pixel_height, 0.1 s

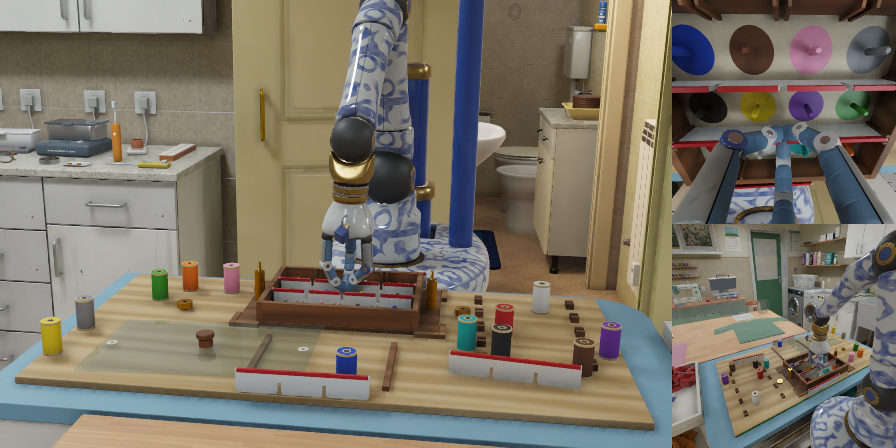R 20 454 1342, -4 100 3, -78 -4 62, 0, tips 0 -7 144, 5 1 145, -8 4 144. Base. Camera 501, 0 25 97, 100 -1 0

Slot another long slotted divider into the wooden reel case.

R345285043500500500500t500499500i500500500m500500500 B500500500
